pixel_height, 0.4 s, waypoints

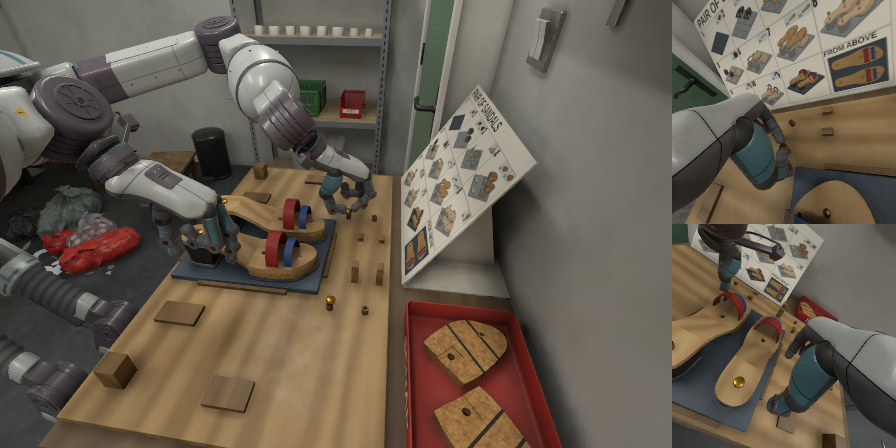R -223 363 422, 0 100 1, 99 0 -16, 53, tips 22 7 154, 22 107 154, 9 55 93. L 28 433 642, 2 100 1, -93 2 -36, 1, tips 24 -42 133, 27 -72 135, 8 -55 84. Base. Camera 463, 0 59 81, 100 0 0

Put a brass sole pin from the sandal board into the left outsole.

R202249101500500500477t502516480i502484481m500500500 L344202053499494500499t500498499i500502499m500500500 B500500500
